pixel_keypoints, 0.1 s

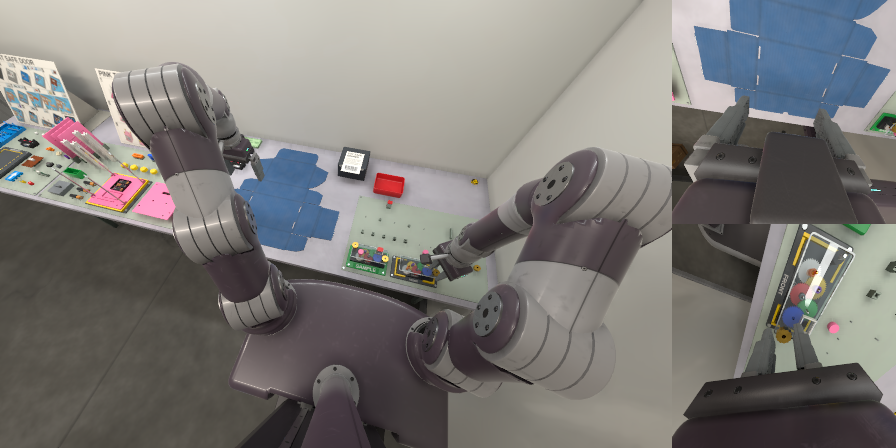R 315 148 696, -1 50 86, -30 -82 48, 28. L -288 -163 713, 0 50 87, 97 21 -12, 94. Base. Camera 751, 0 -50 -87

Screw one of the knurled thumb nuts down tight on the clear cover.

R618548500607577504594562495 L394377500426427500393418500 B500500500
